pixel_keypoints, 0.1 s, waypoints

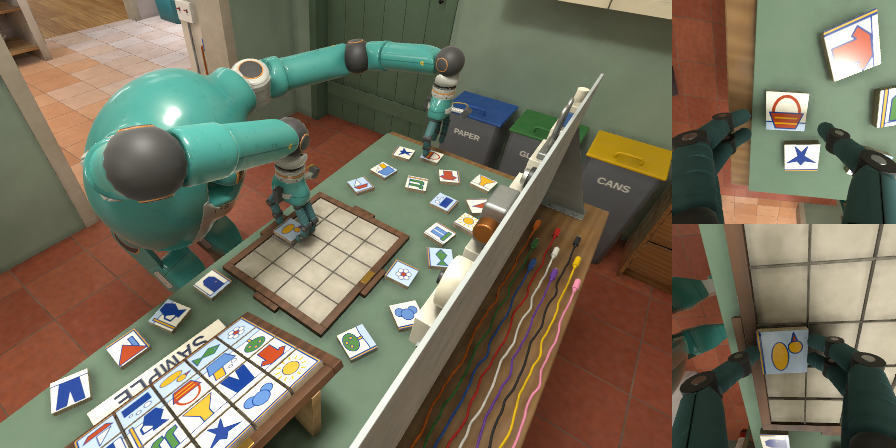R -101 5 894, -6 71 70, 79 46 -40, 51, tips 0 -35 145, 12 33 147, -12 33 147. L 279 -232 1137, -2 73 68, -53 57 -63, 74, tips 0 46 145, 12 -45 147, -12 -45 147. Base. Camera 657, 2 -73 -68

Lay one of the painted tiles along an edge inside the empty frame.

R454442502445495499465512505t500504500i500497500m500497500 L603321500588391498602368502t500501501i500499500m500499500 B500500500
